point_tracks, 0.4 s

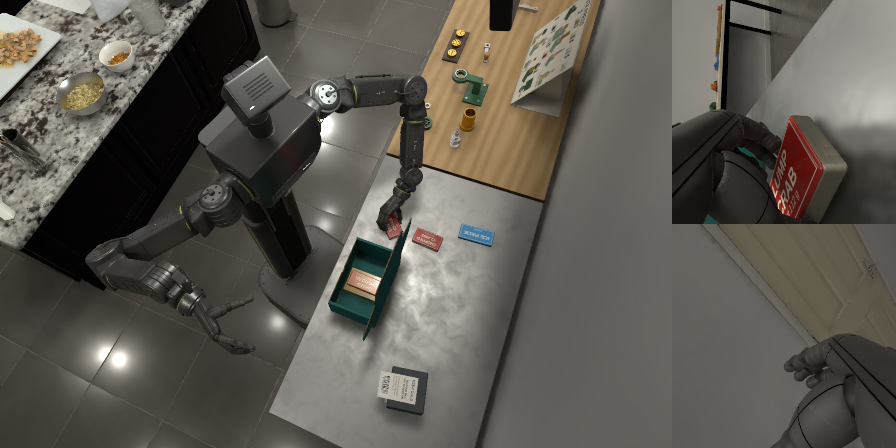R -179 205 949, 99 -3 14, 7 95 -30, 81, tips 13 -10 103, 18 89 104, 3 90 105, -11 90 102, -24 88 86. L 203 1 1682, 21 85 49, 95 -30 10, 54, tips 13 -7 104, 18 -74 105, 4 -74 105, -10 -68 102, -23 -69 92. Base. Camera 1549, -9 -43 -90
0: (188.0, 326.1, 0.931)
1: (247.8, 298.0, 0.964)
2: (248.7, 347.5, 0.934)
3: (0.013, -0.010, 0.103)
4: (0.018, 0.089, 0.104)
5: (0.003, 0.090, 0.105)
6: (-0.011, 0.090, 0.102)
7: (-0.024, 0.088, 0.086)
10: (385.2, 194.4, 1.624)
11: (399.9, 220.2, 1.686)
12: (381.0, 226.2, 1.679)
13: (0.013, -0.007, 0.104)
14: (0.018, -0.074, 0.105)
15: (0.004, -0.074, 0.105)
16: (-0.010, -0.068, 0.102)
17: (-0.023, -0.069, 0.092)
base: (0.000, 0.000, 0.000)

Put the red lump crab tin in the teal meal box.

0: (188.1, 326.1, 0.931)
1: (247.9, 298.0, 0.964)
2: (248.7, 347.5, 0.933)
10: (385.3, 187.2, 1.579)
11: (398.5, 214.7, 1.640)
12: (383.0, 219.5, 1.634)
13: (0.013, -0.018, 0.104)
14: (0.018, -0.066, 0.105)
15: (0.004, -0.068, 0.105)
17: (-0.023, -0.069, 0.091)
